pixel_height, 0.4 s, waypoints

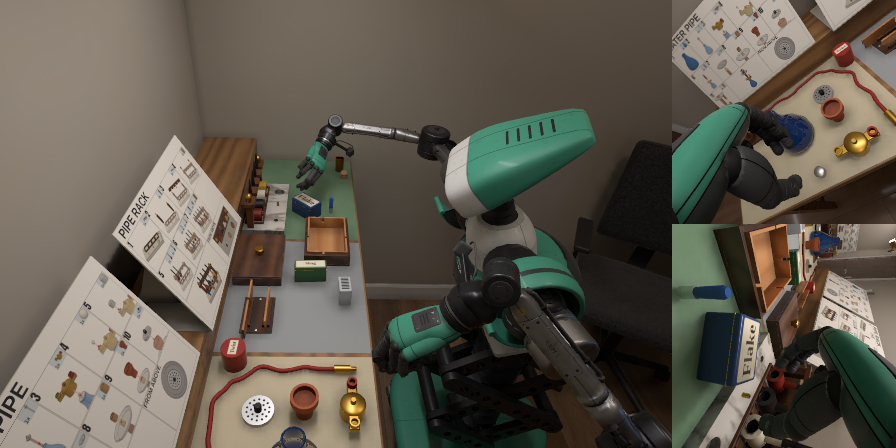R -80 759 1267, -69 71 -14, 16 -3 -99, 55, tips 15 7 124, 24 76 126, 7 79 126, -10 40 66, -21 39 59. L 140 605 451, 0 100 0, 100 0 5, 31, tips 15 -24 124, 23 -70 125, 6 -70 125, -10 -41 66, -21 -39 59. Base. Camera 867, 3 59 81, 100 -5 0

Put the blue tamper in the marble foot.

R320184106508497463475t500518500i500494500m500490500r500500500l500500500 L403362262t500500500i500500500r500500500l500500500 B500500500
